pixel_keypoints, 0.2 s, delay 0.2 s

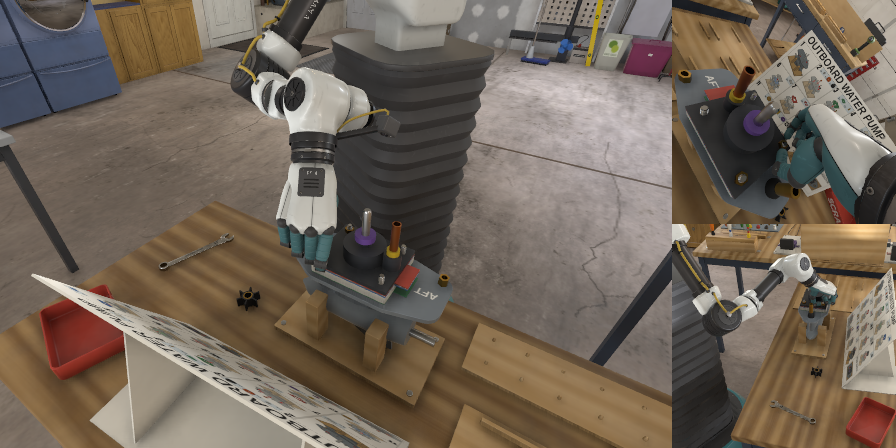R -21 50 542, -1 79 61, -4 61 -79, 8, tips 18 31 106, 18 64 108, 6 43 74, -10 40 66, -21 40 59. Base. Camera 562, 1 -79 -61

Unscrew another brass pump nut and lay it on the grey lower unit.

R487443502492543493482553510t500505501i501495500m500500500r500500500l500500499 B500500500
